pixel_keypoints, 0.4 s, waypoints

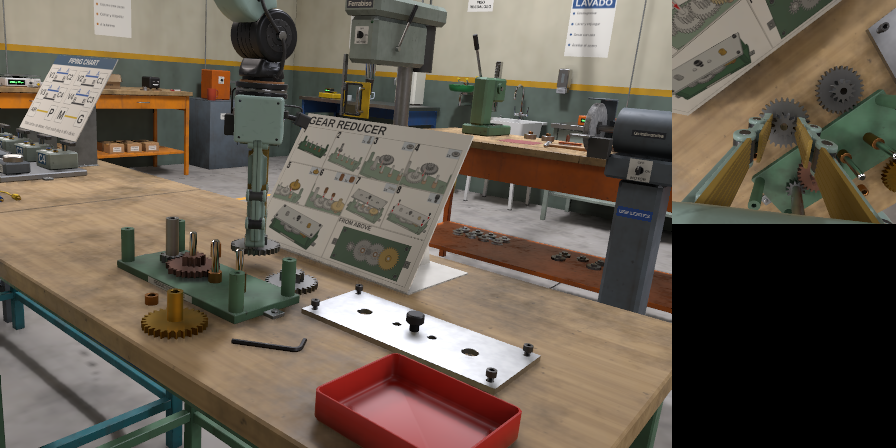R -145 10 1102, -7 97 24, 6 24 -97, 40. Base. Camera 356, 7 -97 -24

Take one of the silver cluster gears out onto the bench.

R421436505420526501419538510 B500500500
